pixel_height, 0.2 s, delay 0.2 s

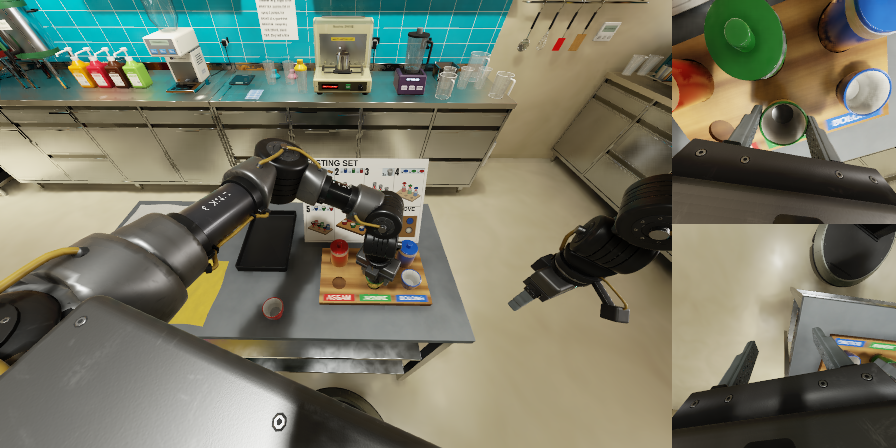R 440 512 224, 0 100 0, -94 0 -33, 76. L 120 642 352, 8 99 12, 85 -1 -53, 59. Base. Head 20 49. Camera 704, 0 75 66, 100 0 0

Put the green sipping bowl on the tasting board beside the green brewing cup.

R529297193 L374277053500500500497 B500500500
